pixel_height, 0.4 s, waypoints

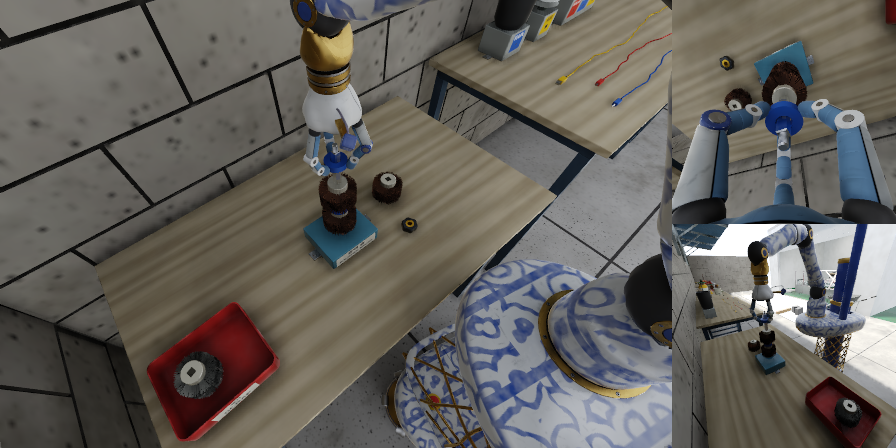R -19 399 406, 1 100 0, -97 1 25, 38, tips 0 -26 146, 23 13 146, -24 14 146. Base. Camera 669, -4 83 56, 100 5 0

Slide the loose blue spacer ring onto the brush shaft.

R337174229500500500485t500508497i489494496m510493496 B500500500
